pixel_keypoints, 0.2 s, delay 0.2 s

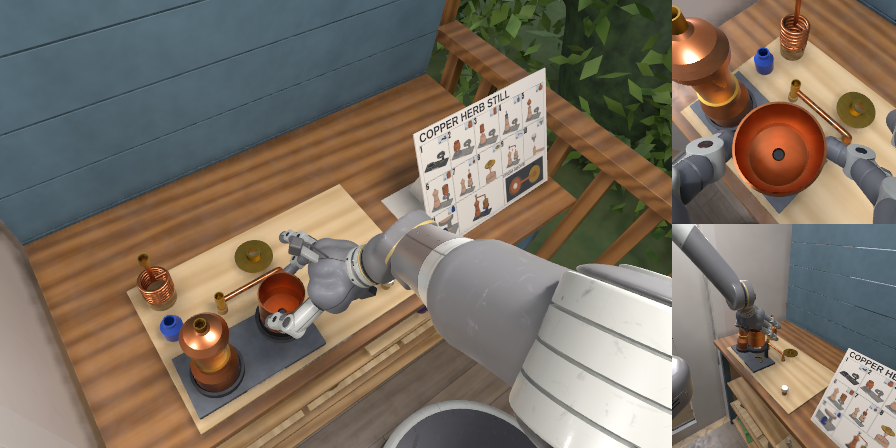R -85 115 813, -68 29 67, 22 -79 57, 73, tips 0 -53 176, 30 97 176, 0 44 178, -30 95 176. Base. Camera 940, 7 -58 -81

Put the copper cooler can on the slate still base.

R496582520443635525455576513t500521497i500500500m500468492r500500500 B500500500
